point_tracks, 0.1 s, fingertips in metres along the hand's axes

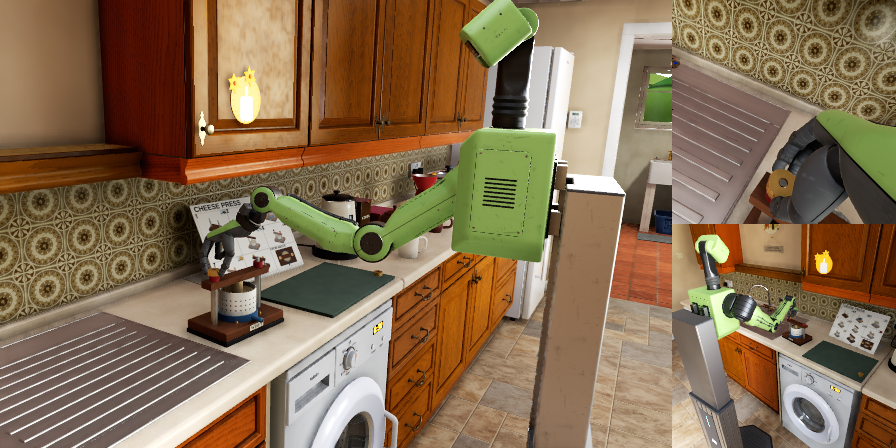R -303 116 1370, -17 98 -6, -90 -13 42, 22, tips 12 29 124, 24 66 125, 6 67 125, -10 43 56. Base. Camera 605, 4 -97 -22
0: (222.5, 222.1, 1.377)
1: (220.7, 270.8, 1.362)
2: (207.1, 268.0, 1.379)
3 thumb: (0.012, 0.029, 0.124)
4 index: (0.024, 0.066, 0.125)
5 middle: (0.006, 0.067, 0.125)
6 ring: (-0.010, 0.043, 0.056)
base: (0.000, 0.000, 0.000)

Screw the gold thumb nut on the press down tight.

0: (222.9, 222.0, 1.379)
1: (220.3, 270.4, 1.364)
2: (208.2, 268.0, 1.380)
3 thumb: (0.012, 0.028, 0.124)
4 index: (0.024, 0.067, 0.125)
5 middle: (0.006, 0.068, 0.125)
